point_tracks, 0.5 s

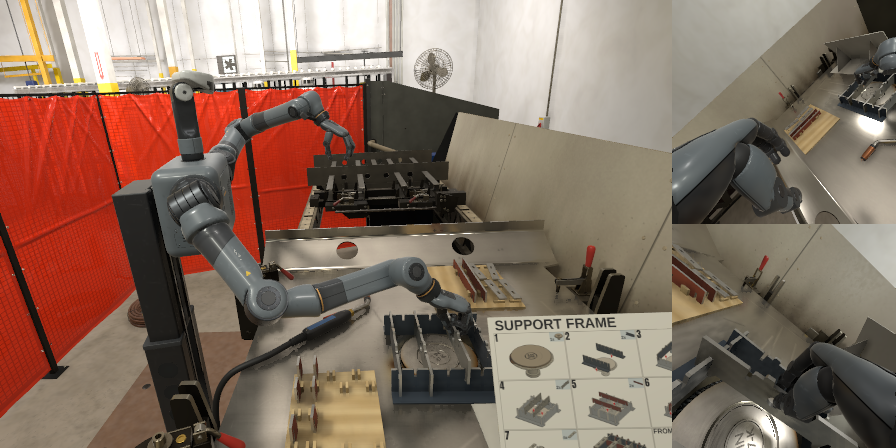R 312 278 985, 16 93 32, 99 -14 -8, 0, tips 17 39 123, 24 55 125, 6 55 124, -14 43 56. L 10 -252 1384, 5 94 33, -97 -2 23, 45, tips 17 -16 123, 26 -78 125, 6 -77 125, -15 -78 121. Base. Camera 714, -5 -94 -34
0: (450.7, 288.5, 0.946)
1: (449.6, 328.8, 0.985)
2: (457.3, 328.0, 0.984)
3: (0.017, 0.039, 0.123)
4: (0.024, 0.055, 0.125)
5: (0.006, 0.055, 0.124)
6: (-0.014, 0.043, 0.056)
10: (336.0, 121.7, 1.345)
11: (329.2, 155.3, 1.392)
12: (346.2, 155.0, 1.377)
13: (0.017, -0.016, 0.123)
14: (0.026, -0.078, 0.125)
15: (0.006, -0.077, 0.125)
16: (-0.015, -0.078, 0.121)
base: (0.000, 0.000, 0.000)

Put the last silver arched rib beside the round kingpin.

0: (450.9, 290.0, 0.940)
1: (449.7, 329.8, 0.982)
2: (457.5, 328.9, 0.981)
3: (0.022, 0.068, 0.109)
4: (0.023, 0.037, 0.117)
5: (0.006, 0.043, 0.118)
6: (-0.013, 0.043, 0.056)
10: (335.6, 121.6, 1.345)
11: (328.9, 155.2, 1.392)
12: (345.9, 154.9, 1.377)
14: (0.027, -0.078, 0.125)
16: (-0.015, -0.078, 0.120)
